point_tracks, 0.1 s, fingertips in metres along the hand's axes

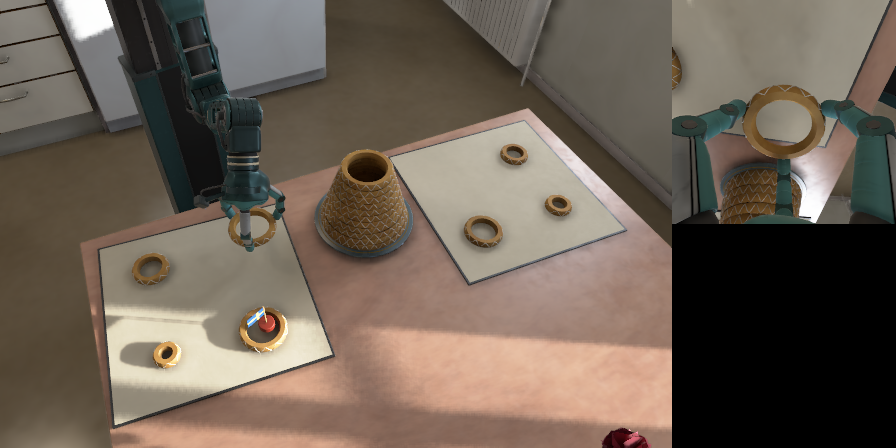R -176 0 1122, 0 63 77, 1 -77 63, 95, tips 0 -57 152, 48 28 153, -47 27 153. Base. Camera 948, 0 -63 -78
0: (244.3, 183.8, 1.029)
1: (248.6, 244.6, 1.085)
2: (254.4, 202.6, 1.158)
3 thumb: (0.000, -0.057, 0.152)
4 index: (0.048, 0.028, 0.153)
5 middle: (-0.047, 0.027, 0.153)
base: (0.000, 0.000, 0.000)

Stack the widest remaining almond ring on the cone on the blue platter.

0: (262.9, 164.5, 1.005)
1: (269.3, 224.8, 1.066)
2: (268.4, 188.5, 1.129)
3 thumb: (0.000, -0.049, 0.153)
4 index: (0.036, 0.021, 0.152)
5 middle: (-0.034, 0.020, 0.152)
